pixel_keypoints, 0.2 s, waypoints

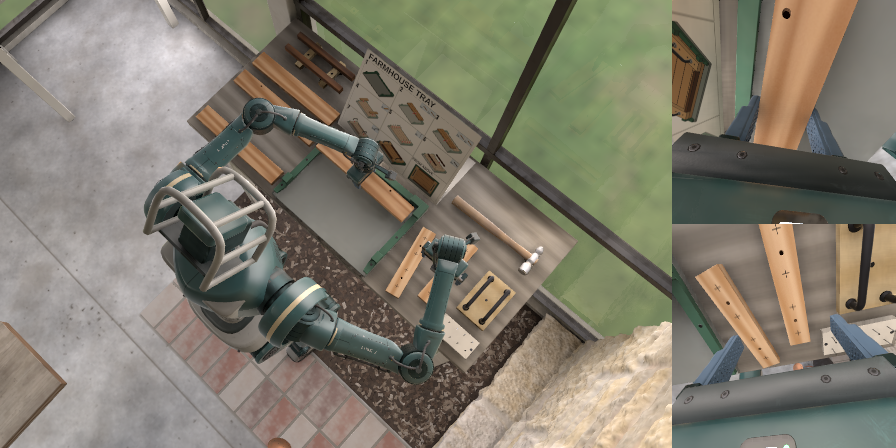R 297 122 1635, 6 29 95, 73 64 -24, 110. L 88 -143 1780, 3 25 97, -68 71 -16, 56. Base. Camera 1744, -6 -28 -96

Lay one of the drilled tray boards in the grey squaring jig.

L529410506521442506536420505 B500500500
